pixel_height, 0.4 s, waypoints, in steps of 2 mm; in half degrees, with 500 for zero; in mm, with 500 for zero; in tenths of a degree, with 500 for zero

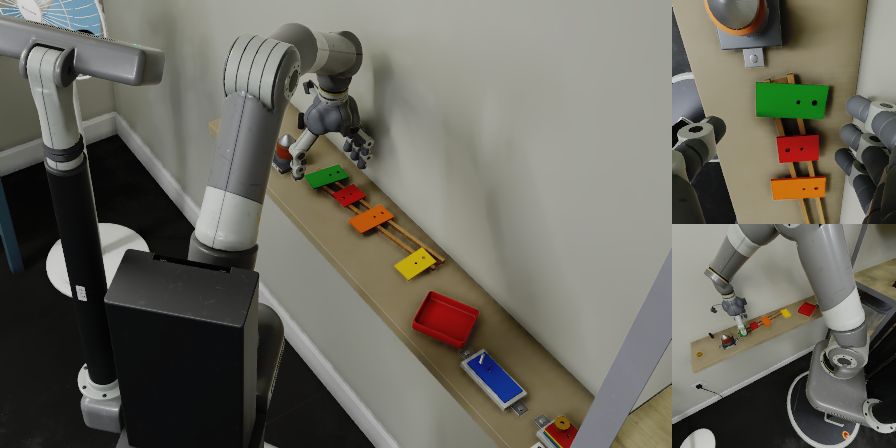R 84 1315 1449, 1 100 0, 87 -1 49, 115, tips 0 -70 176, 30 68 178, 0 68 178, -30 68 178. Base. Camera 2268, 6 72 69, 100 -8 0

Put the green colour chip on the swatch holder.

R323163467501500500501i500500500m500500500r500500500 B500500500
